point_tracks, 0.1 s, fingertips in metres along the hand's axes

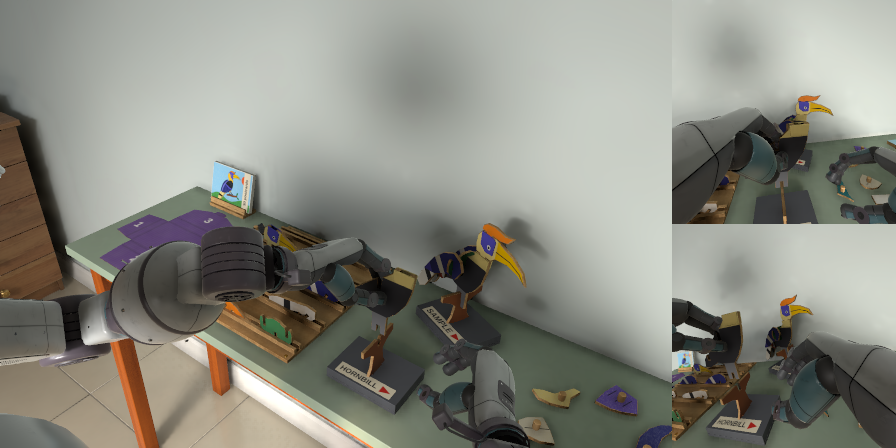R 155 234 806, -45 20 87, 63 -62 46, 36, tips 22 30 153, 34 86 154, 9 87 154. L 62 127 824, 58 71 40, -44 69 -57, 0, tips 25 -71 144, 34 -90 155, 9 -89 156. Base. Camera 697, 1 -86 -51
0: (492.7, 381.9, 0.701)
1: (426.9, 390.8, 0.793)
2: (446.7, 363.1, 0.819)
3 thumb: (0.022, 0.030, 0.153)
4 index: (0.034, 0.086, 0.154)
5 middle: (0.009, 0.087, 0.154)
10: (329.6, 251.4, 0.776)
11: (372.0, 309.2, 0.818)
12: (377.2, 299.2, 0.830)
13 thumb: (0.025, -0.071, 0.144)
14 index: (0.034, -0.090, 0.155)
15 middle: (0.009, -0.089, 0.156)
base: (0.000, 0.000, 0.000)

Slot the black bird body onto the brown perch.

0: (492.7, 381.6, 0.701)
1: (426.9, 390.6, 0.793)
2: (446.7, 362.8, 0.818)
3 thumb: (0.022, 0.030, 0.154)
10: (330.7, 254.7, 0.777)
11: (373.0, 312.2, 0.820)
12: (378.2, 302.2, 0.831)
13 thumb: (0.026, -0.081, 0.137)
14 index: (0.033, -0.085, 0.154)
15 middle: (0.009, -0.085, 0.154)
